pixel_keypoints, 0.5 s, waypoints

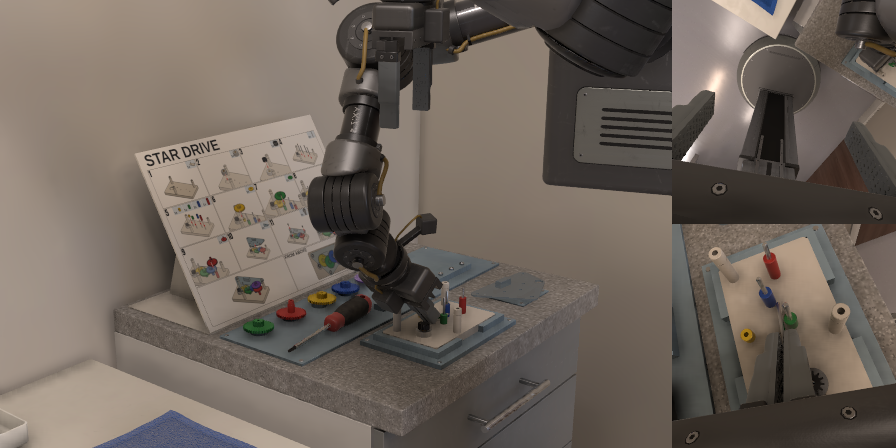R 139 135 1493, 50 56 66, 69 20 -69, 3. L 81 -133 1140, 0 96 29, 37 -27 89, 110. Camera 593, 0 -96 -29

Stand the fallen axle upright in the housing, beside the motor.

R560534492585603492595607495 L570167501585312501551340501
